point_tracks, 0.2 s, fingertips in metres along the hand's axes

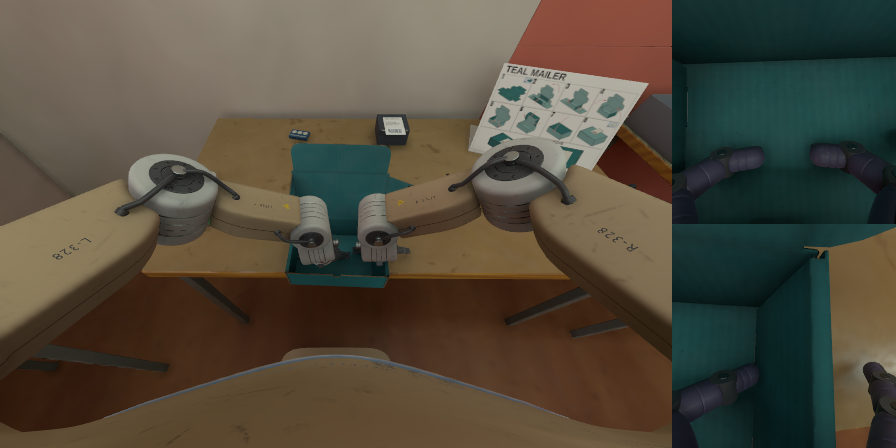R 126 80 702, 18 17 97, 98 -3 -18, 90, tips 0 -27 131, 0 79 144. L -31 95 707, 3 22 98, 100 3 -4, 34, tips 0 28 126, 0 -23 125. Base. Head 0 55. Camera 633, 0 -57 -82
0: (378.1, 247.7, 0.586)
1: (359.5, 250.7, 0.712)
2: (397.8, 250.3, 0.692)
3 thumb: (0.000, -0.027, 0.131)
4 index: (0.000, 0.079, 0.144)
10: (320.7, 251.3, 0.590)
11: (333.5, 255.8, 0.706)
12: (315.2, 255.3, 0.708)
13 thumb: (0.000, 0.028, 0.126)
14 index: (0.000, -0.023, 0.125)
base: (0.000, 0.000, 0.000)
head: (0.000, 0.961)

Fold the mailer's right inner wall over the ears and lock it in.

0: (382.5, 246.9, 0.584)
1: (365.3, 250.1, 0.709)
2: (399.8, 249.9, 0.691)
3 thumb: (0.000, -0.023, 0.130)
10: (319.8, 254.2, 0.598)
11: (333.4, 258.5, 0.715)
12: (312.5, 257.7, 0.716)
13 thumb: (0.000, 0.030, 0.130)
14 index: (0.000, -0.029, 0.130)
